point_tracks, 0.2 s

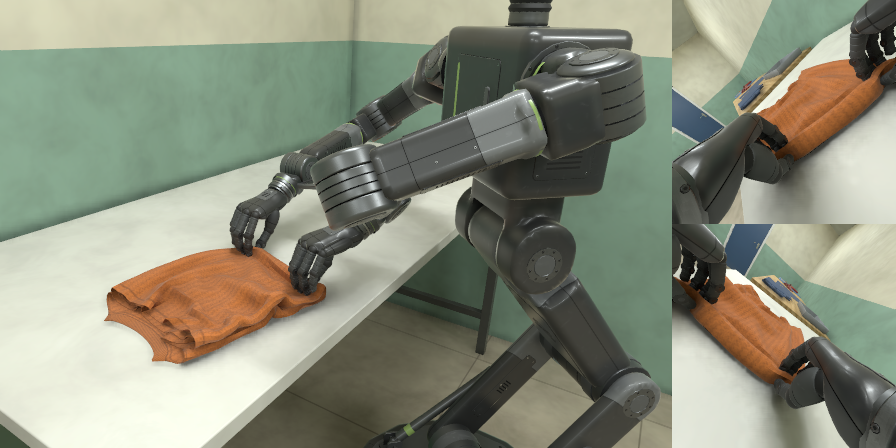R -177 56 1091, -25 97 7, -56 -9 -83, 5, tips 17 40 122, 20 61 125, 4 60 124, -13 58 122, -27 58 109. L -57 112 959, -32 93 18, 80 16 58, 4, tips 17 -41 122, 20 -61 126, 4 -59 125, -13 -56 122, -27 -57 109. Base. Camera 481, 3 -93 -37
0: (265.4, 194.6, 1.083)
1: (255.9, 249.5, 1.102)
2: (247.7, 249.0, 1.081)
3: (0.017, 0.040, 0.122)
4: (0.020, 0.061, 0.125)
5: (0.004, 0.060, 0.124)
6: (-0.013, 0.058, 0.122)
7: (-0.027, 0.058, 0.109)
10: (324.6, 223.5, 0.936)
11: (309.7, 283.7, 0.966)
12: (298.8, 282.5, 0.952)
13: (0.017, -0.041, 0.122)
14: (0.020, -0.061, 0.126)
15: (0.004, -0.059, 0.125)
16: (-0.013, -0.056, 0.122)
17: (-0.027, -0.057, 0.109)
base: (0.000, 0.000, 0.000)

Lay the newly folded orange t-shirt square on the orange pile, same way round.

0: (265.3, 194.7, 1.084)
1: (255.0, 249.6, 1.100)
2: (248.5, 249.2, 1.084)
3: (0.017, 0.053, 0.117)
4: (0.020, 0.051, 0.122)
5: (0.005, 0.057, 0.123)
6: (-0.013, 0.056, 0.121)
7: (-0.027, 0.059, 0.109)
10: (324.4, 223.9, 0.937)
11: (308.6, 284.0, 0.965)
12: (299.7, 283.0, 0.953)
13: (0.017, -0.054, 0.117)
14: (0.020, -0.048, 0.121)
15: (0.004, -0.054, 0.123)
16: (-0.013, -0.054, 0.122)
17: (-0.027, -0.056, 0.109)
